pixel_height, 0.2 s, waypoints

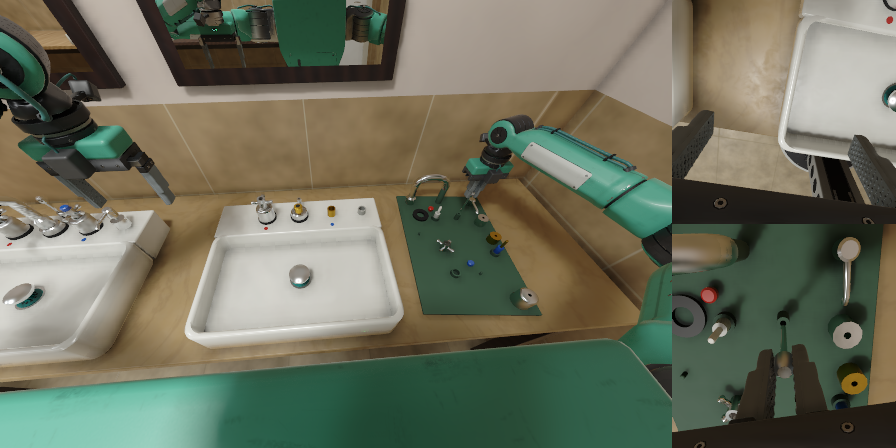R 439 496 537, 1 100 0, 100 -1 8, 14. L -361 278 288, -1 100 0, 100 1 8, 110. Base. Camera 629, 0 77 64, 100 0 0

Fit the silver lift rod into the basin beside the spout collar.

R472188151500500500486 L131197351 B500500500
